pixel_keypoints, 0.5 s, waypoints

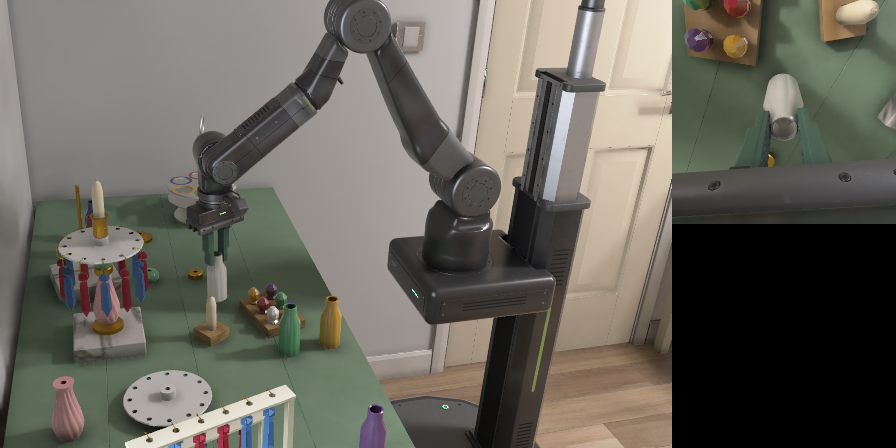R -246 67 1571, -5 90 43, -69 28 -67, 23. Base. Camera 867, 6 -90 -43

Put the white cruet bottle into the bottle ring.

R383360568386436561381441570 B500500500
